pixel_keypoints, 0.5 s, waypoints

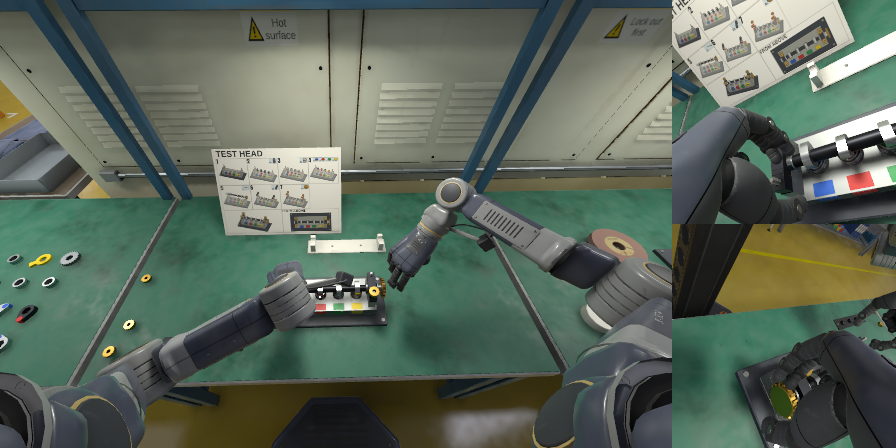R 176 139 625, 0 66 75, -77 48 -42, 36, tips 15 22 125, 24 72 126, 7 72 125, -10 40 66, -22 39 60. L -92 166 605, 0 66 75, 30 72 -63, 40, tips 15 -19 124, 24 -74 125, 6 -74 125, -10 -39 65, -22 -39 59. Base. Camera 711, 0 -66 -75

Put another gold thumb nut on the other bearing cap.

R556549482548576490546602478t500499499i500500499m500500500r500500500l500500500 L399574517418626518410597510t500500500i500500500m500500500r500500500l500500499 B500500500
